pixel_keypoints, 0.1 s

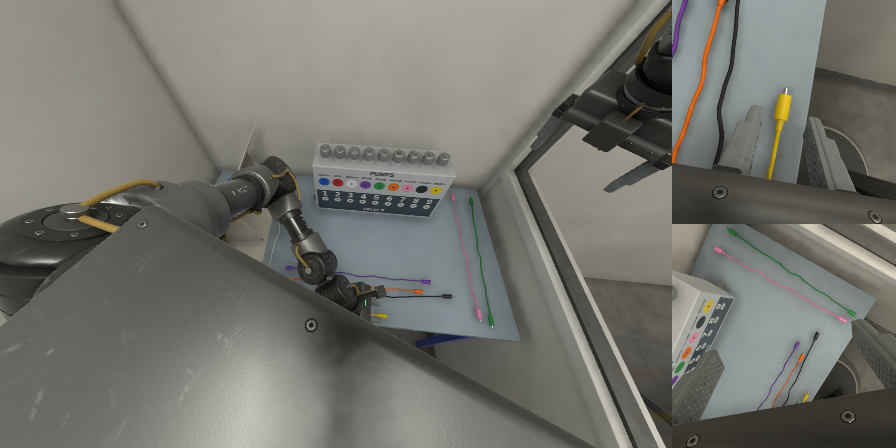R 392 -103 366, 25 35 90, 58 69 -43, 110. L 121 265 672, 60 47 65, -10 85 -52, 36. Base. Head 28 58. Camera 1610, 0 -53 -85

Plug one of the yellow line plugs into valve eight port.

R812312499 L521618518542643522542622511 B500500500 E500499
